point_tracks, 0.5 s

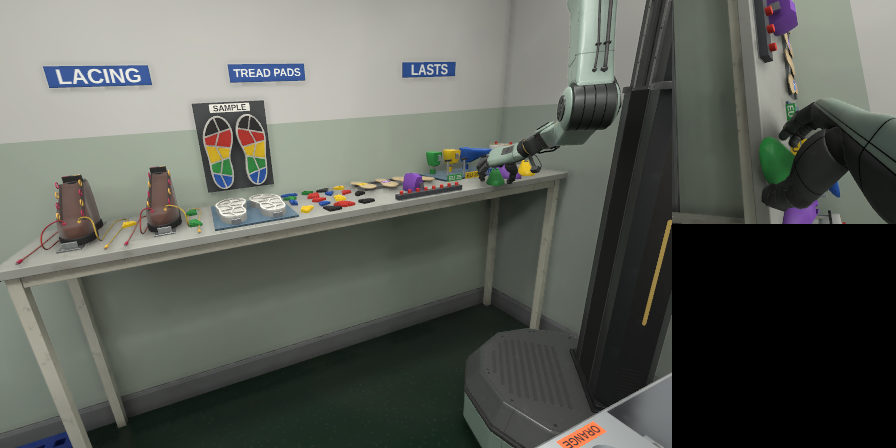R 623 -179 1295, 25 51 82, -87 -25 42, 75, tips 19 10 149, 31 103 150, 8 103 150, -13 48 79. Base. Camera 1111, -7 -95 -31
0: (500.2, 156.1, 1.196)
1: (508.7, 179.4, 1.275)
2: (482.5, 174.7, 1.315)
3: (0.019, 0.010, 0.149)
4: (0.031, 0.103, 0.150)
5: (0.008, 0.103, 0.150)
6: (-0.013, 0.048, 0.079)
base: (0.000, 0.000, 0.000)

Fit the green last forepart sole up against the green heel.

0: (499.9, 157.7, 1.202)
1: (506.0, 180.3, 1.284)
2: (484.6, 176.5, 1.317)
3: (0.020, 0.017, 0.149)
4: (0.031, 0.095, 0.150)
5: (0.008, 0.093, 0.150)
